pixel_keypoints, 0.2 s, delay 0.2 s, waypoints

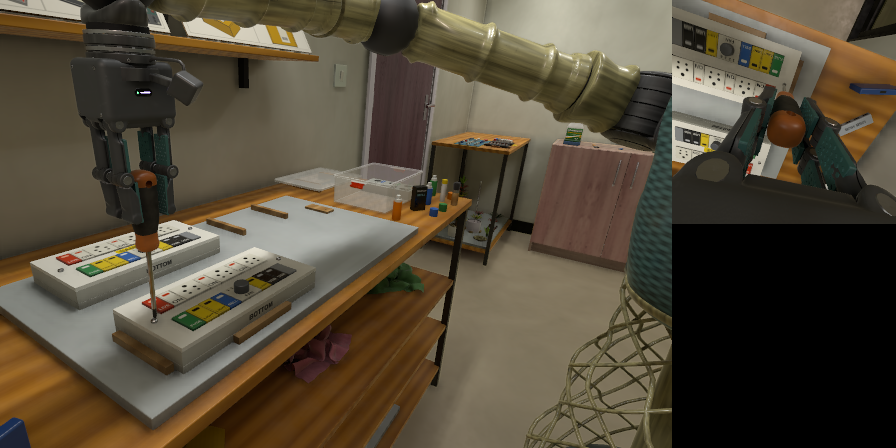R -223 -28 457, -5 94 34, -52 27 -81, 28. Base. Camera 1138, 5 -94 -34

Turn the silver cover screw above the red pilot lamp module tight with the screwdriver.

R293305505316461502295476507 B500500500
